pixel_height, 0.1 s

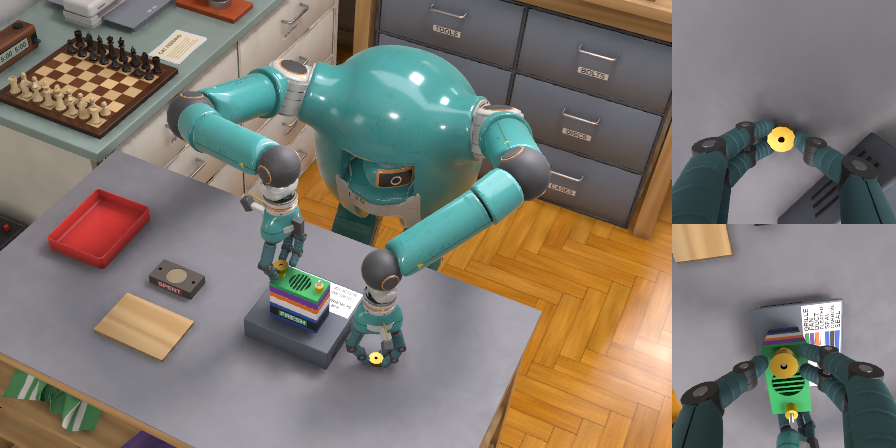R -61 1200 1170, 0 100 0, 51 0 86, 31, tips 0 -25 146, 12 23 147, -12 23 147. L 119 1349 1080, 1 100 -1, -99 1 -14, 17, tips 0 17 145, 12 -18 147, -12 -17 146. Base. Camera 1366, 2 68 73, 100 -3 0

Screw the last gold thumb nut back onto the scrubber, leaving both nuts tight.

R280264166500444501494t500505500i500496500m500495500 L374356017500500500485t500486494i500513495m500510497
